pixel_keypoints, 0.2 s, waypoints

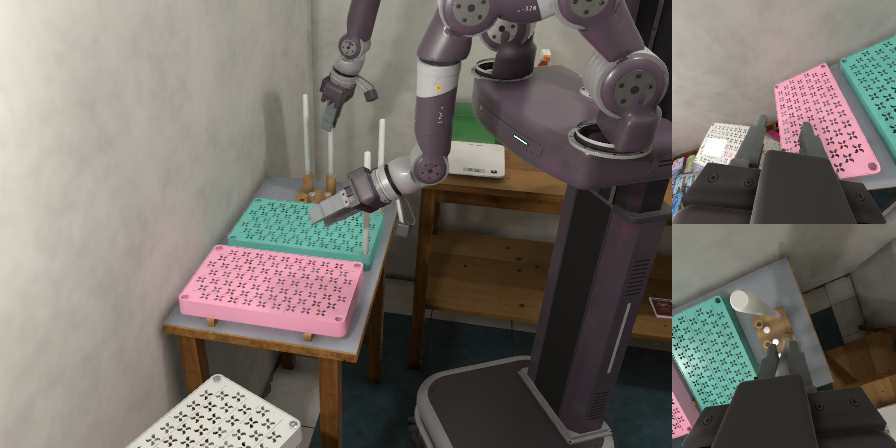R -18 -258 1590, -28 74 61, 42 -48 77, 16. L -25 -15 1154, -84 42 34, 41 8 91, 46. Base. Camera 819, -1 -85 -52

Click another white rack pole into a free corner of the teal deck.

R504265487490330492493327484 L541445500493489500478484500 B500500500
